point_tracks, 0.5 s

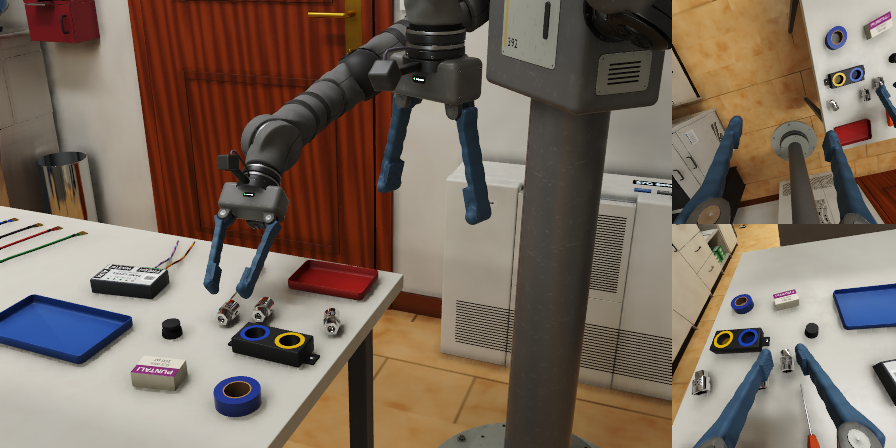R -159 89 1078, -22 88 -42, -95 -10 29, 36. L 111 -32 845, 3 92 38, -65 -28 71, 124. Camera 549, -3 -92 -39
0: (249.5, 212.3, 1.128)
1: (245.1, 285.5, 1.070)
2: (210.9, 280.9, 1.087)
10: (433.0, 92.8, 0.799)
11: (386.9, 180.6, 0.896)
12: (479.2, 211.7, 0.794)

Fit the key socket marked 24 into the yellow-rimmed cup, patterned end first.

0: (254.0, 228.7, 1.139)
1: (246.5, 302.0, 1.080)
2: (213.5, 296.4, 1.099)
